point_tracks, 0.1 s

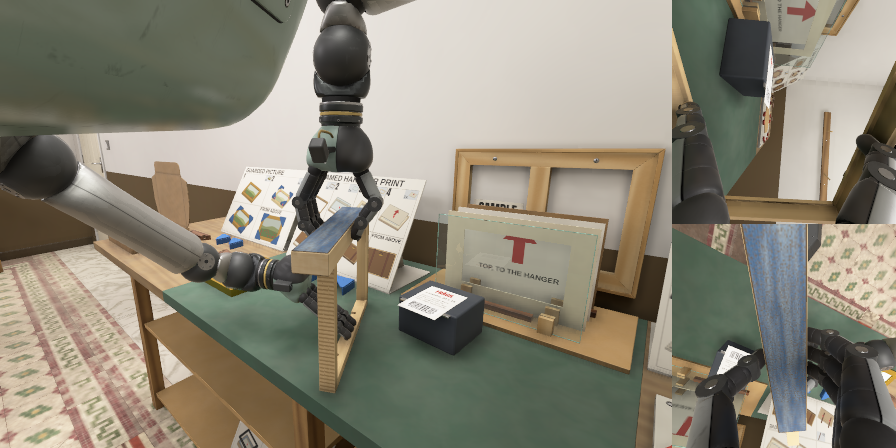R 3 7 505, -2 97 25, -97 -8 23, 38, tips 0 -26 144, 23 30 146, 0 30 146, -23 30 146. L 28 109 629, 97 6 -25, 0 -97 -24, 126, tips 0 89 132, 23 -94 137, 0 -94 137, -23 -94 137. Base. Camera 368, -2 -97 -24
0: (339.3, 144.3, 0.475)
1: (356.8, 229.2, 0.499)
2: (318.4, 225.9, 0.512)
3: (0.000, -0.026, 0.144)
4: (0.023, 0.030, 0.146)
5: (0.000, 0.030, 0.146)
6: (-0.023, 0.030, 0.146)
10: (289.5, 275.5, 0.660)
11: (350.7, 244.2, 0.612)
12: (349.9, 317.8, 0.647)
13: (0.000, 0.089, 0.132)
14: (0.023, -0.094, 0.137)
15: (0.000, -0.094, 0.137)
16: (-0.023, -0.094, 0.137)
base: (0.000, 0.000, 0.000)

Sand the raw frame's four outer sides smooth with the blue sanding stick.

0: (348.6, 148.6, 0.532)
1: (359.5, 224.4, 0.556)
2: (333.6, 222.3, 0.566)
3: (0.000, 0.005, 0.130)
4: (0.023, 0.011, 0.141)
5: (0.000, 0.011, 0.141)
6: (-0.023, 0.011, 0.141)
10: (290.3, 275.0, 0.660)
11: (351.5, 243.5, 0.612)
12: (350.6, 317.5, 0.646)
13: (0.000, 0.124, 0.094)
14: (0.023, -0.110, 0.117)
15: (0.000, -0.110, 0.117)
16: (-0.023, -0.115, 0.111)
